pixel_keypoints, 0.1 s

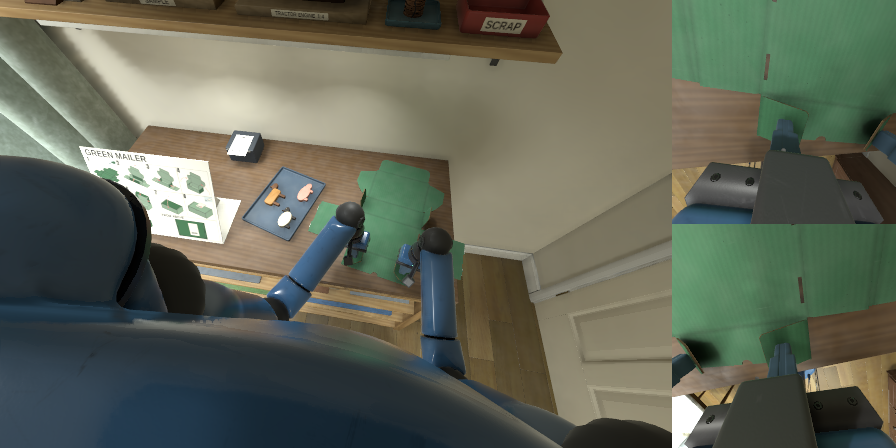R 219 146 827, -12 45 88, 93 36 -6, 0. L 63 97 855, 12 53 84, 93 23 -27, 0. Base. Camera 833, 0 -49 -87

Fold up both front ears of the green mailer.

R579551525559565522567570523 L515520524523547517515544522 B500500500
